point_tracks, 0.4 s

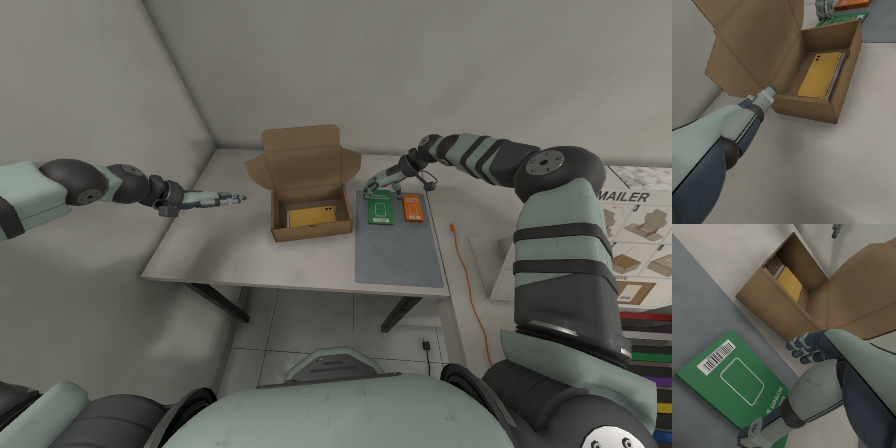R 148 -85 712, 0 58 81, -100 -5 3, 81, tips 12 -14 101, 17 93 102, 3 94 103, -11 94 100. L -286 -4 567, 23 74 63, -46 66 -60, 24, tips 47 -87 62, 22 -120 81, 3 -128 86, -15 -121 82. Base. Head -5 54. Camera 1338, 0 -58 -81
0: (389.1, 166.6, 0.614)
1: (397.5, 197.0, 0.710)
2: (365.7, 195.5, 0.714)
3: (0.012, -0.014, 0.101)
4: (0.017, 0.093, 0.102)
5: (0.003, 0.094, 0.103)
6: (-0.011, 0.094, 0.100)
10: (191.9, 180.9, 0.491)
11: (215.2, 227.4, 0.554)
12: (228.5, 216.0, 0.580)
13: (0.047, -0.087, 0.062)
14: (0.022, -0.120, 0.081)
15: (0.003, -0.128, 0.086)
16: (-0.015, -0.121, 0.082)
base: (0.000, 0.000, 0.000)
head: (-0.080, 0.948)

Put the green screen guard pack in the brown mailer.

0: (385.7, 178.9, 0.651)
1: (394.1, 206.2, 0.747)
2: (363.9, 204.5, 0.751)
10: (191.9, 180.9, 0.491)
11: (215.3, 227.4, 0.554)
12: (228.5, 216.0, 0.581)
14: (0.022, -0.121, 0.081)
